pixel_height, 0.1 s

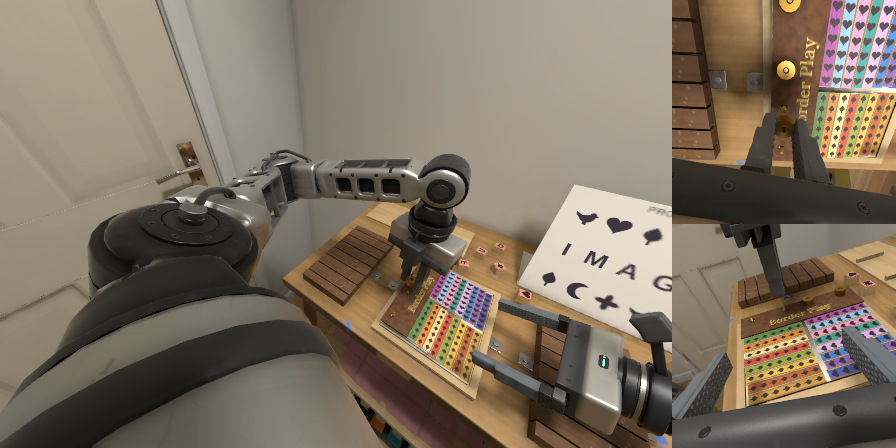R 251 349 174, -65 34 68, 72 0 69, 110. L 149 352 279, 0 100 0, 66 0 -75, 18. Base. Head 57 38. Camera 434, 0 62 79, 100 0 0

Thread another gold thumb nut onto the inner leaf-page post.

L411279076500500500482 B500500500
